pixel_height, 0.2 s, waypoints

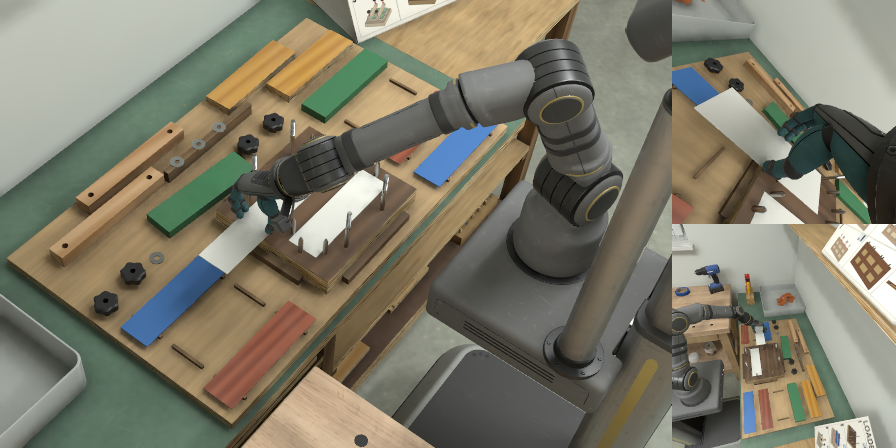R -51 1175 959, -1 100 0, -80 -1 60, 40, tips 12 13 104, 18 64 105, 3 67 105. Base. Camera 1326, 5 78 63, 100 -6 0

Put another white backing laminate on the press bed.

R273180164500500499485t501511498i500494499m500496499 B500500500
